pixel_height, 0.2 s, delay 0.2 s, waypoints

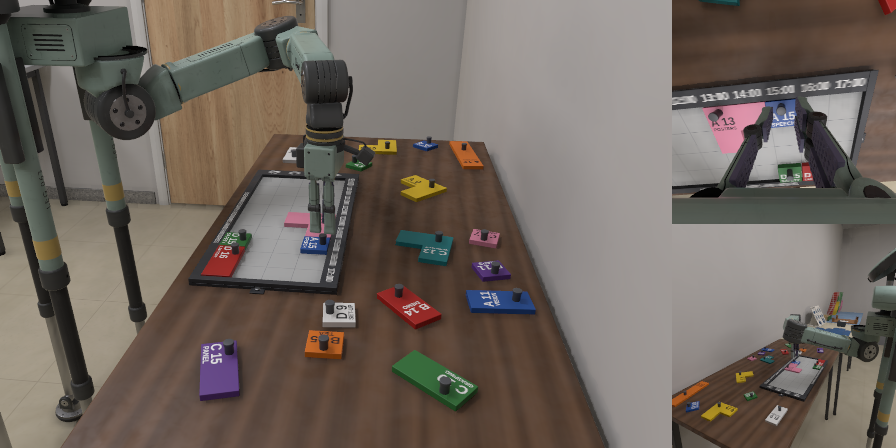R -17 448 926, 0 100 0, -21 0 -98, 28. Base. Camera 517, 0 44 90, 100 -1 0

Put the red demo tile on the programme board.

R352231076500525501500 B500500500
